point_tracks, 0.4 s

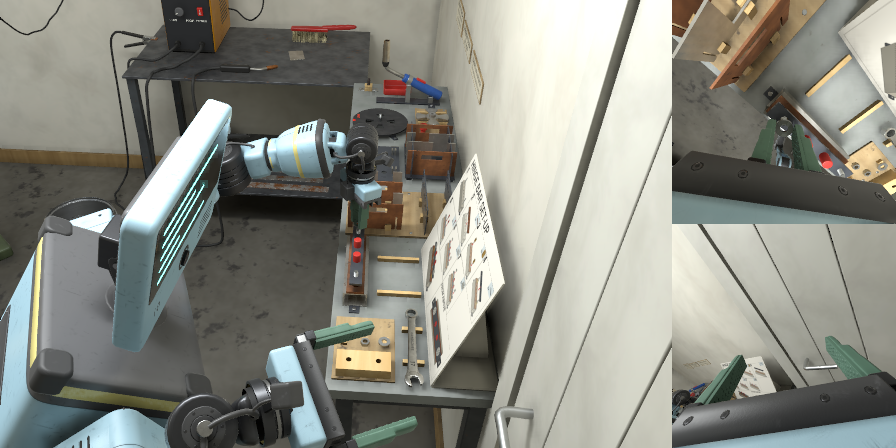R 53 173 703, 92 -18 36, 36 77 -52, 110. L 55 -10 1474, -1 79 61, 47 54 -70, 23. Base. Camera 1827, 1 -79 -61
0: (281.7, 404.7, 0.660)
1: (360.2, 325.6, 0.737)
2: (405.5, 429.1, 0.669)
10: (359.8, 176.6, 1.401)
11: (362.6, 223.9, 1.459)
12: (353.4, 214.1, 1.489)
base: (0.000, 0.000, 0.000)

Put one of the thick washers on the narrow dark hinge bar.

0: (281.7, 404.9, 0.660)
1: (360.2, 325.8, 0.737)
2: (405.5, 429.3, 0.669)
10: (359.9, 178.5, 1.404)
11: (360.0, 222.9, 1.469)
12: (355.8, 218.3, 1.484)
